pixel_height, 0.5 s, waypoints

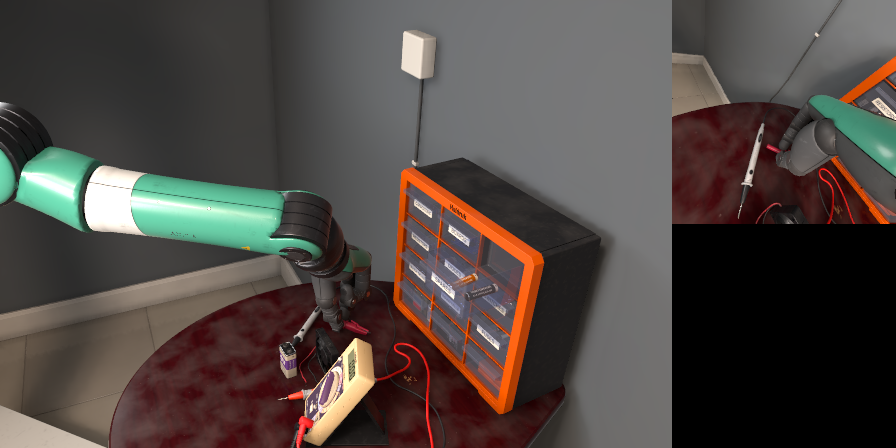R 9 589 719, 0 100 0, 56 0 83, 0, tips 21 45 153, 24 71 155, 9 54 86. Camera 610, 0 50 86, 100 0 0

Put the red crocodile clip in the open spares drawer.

R341307038500500500501t501509498i501491497m500500494
